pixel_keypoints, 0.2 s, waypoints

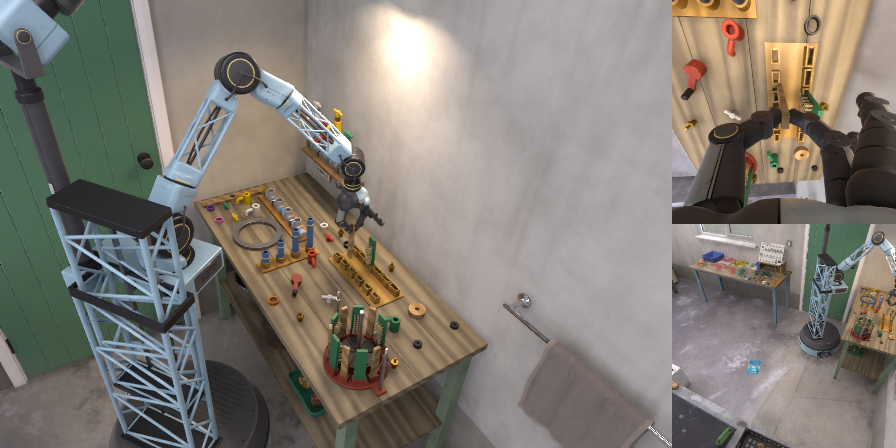R 60 12 1794, 1 78 63, 87 -31 37, 3, tips 0 -14 175, 30 101 173, 0 13 177, -30 107 171. Base. Camera 1291, 5 -80 -59

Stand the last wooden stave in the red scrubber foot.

R519466469518508472521506469t500526486i500495502m500460475r500501498 B500500500
